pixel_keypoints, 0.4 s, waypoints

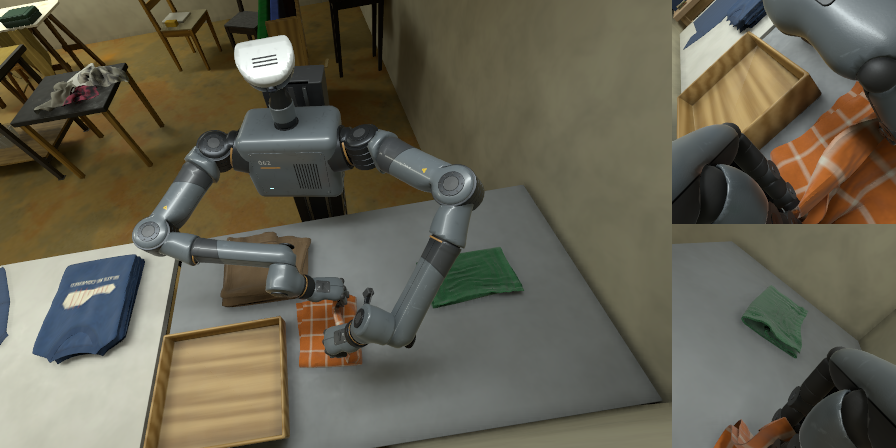R 4 217 931, 22 53 82, 97 -17 -16, 0, tips 16 34 124, 24 50 125, 6 51 126, -13 48 121. L 22 330 850, 23 55 80, 97 -19 -15, 0, tips 16 -36 125, 24 -51 125, 6 -51 126, -13 -48 121. Base. Camera 999, -10 -56 -82

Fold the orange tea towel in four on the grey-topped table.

R481586513489608511496607511t506537482i498477488m500486492r500500500 L486661515501676512494678513t506459479i498522489m500515492r499499500
